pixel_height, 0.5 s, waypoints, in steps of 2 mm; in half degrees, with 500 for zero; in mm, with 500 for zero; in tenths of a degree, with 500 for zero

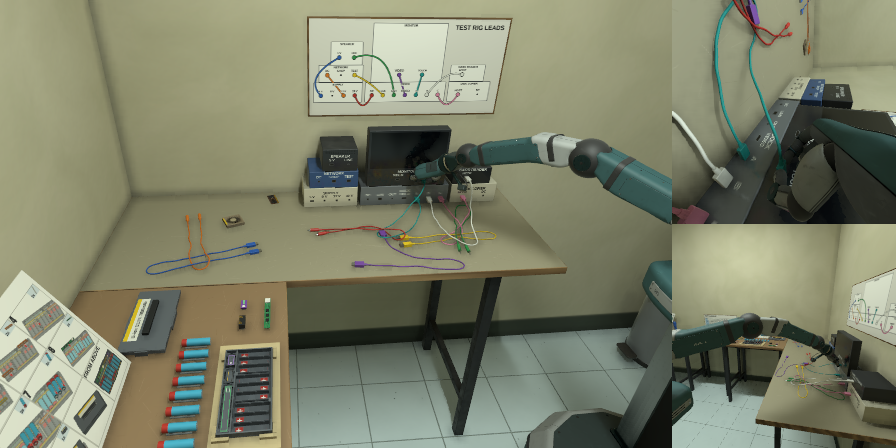R 320 714 1508, 7 69 72, -100 3 7, 5, tips 18 33 106, 18 60 108, 6 46 63. Base. Camera 1633, 1 51 86, 100 -2 0

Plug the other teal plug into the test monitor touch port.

R424180460500500500496t500505498i501493497m500499501 B500500500
